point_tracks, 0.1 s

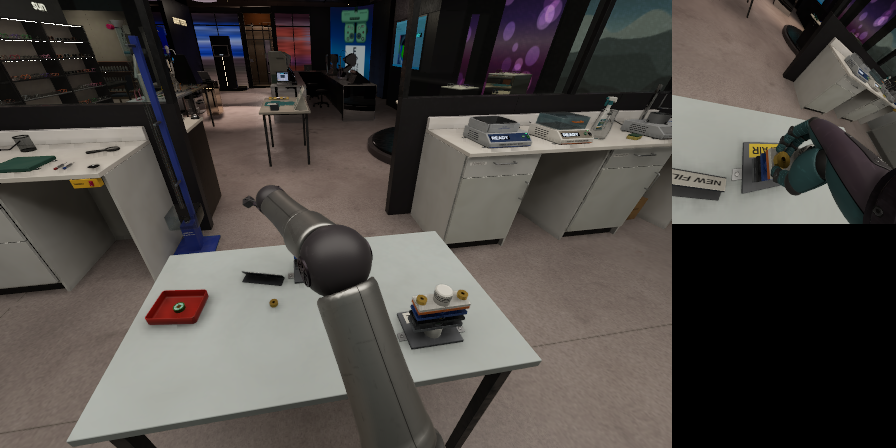R -129 56 868, 0 84 54, 38 -50 77, 21, tips 17 30 124, 24 65 125, 5 67 126, -10 40 63, -21 39 56. Base. Camera 672, 0 -84 -54
0: (291.9, 208.0, 0.803)
1: (291.8, 243.8, 0.852)
2: (298.1, 236.8, 0.884)
3: (0.017, 0.030, 0.124)
4: (0.024, 0.065, 0.125)
5: (0.005, 0.067, 0.126)
6: (-0.010, 0.040, 0.063)
7: (-0.021, 0.039, 0.056)
base: (0.000, 0.000, 0.000)

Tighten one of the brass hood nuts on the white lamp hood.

0: (292.5, 207.9, 0.802)
1: (295.6, 244.4, 0.849)
2: (295.7, 236.2, 0.886)
3: (0.016, 0.028, 0.124)
4: (0.024, 0.067, 0.125)
5: (0.006, 0.069, 0.125)
7: (-0.021, 0.039, 0.057)
